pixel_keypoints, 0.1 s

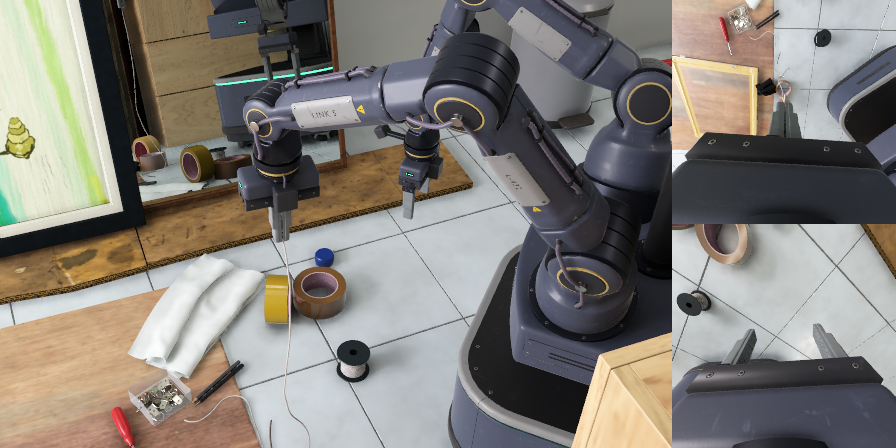R 166 -50 1900, -1 75 66, 42 -60 69, 82. L -84 12 1394, -1 75 66, 95 -20 25, 0. Camera 1465, 1 -75 -66

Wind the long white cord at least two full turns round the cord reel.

R583393500 L436370477444466478434470478
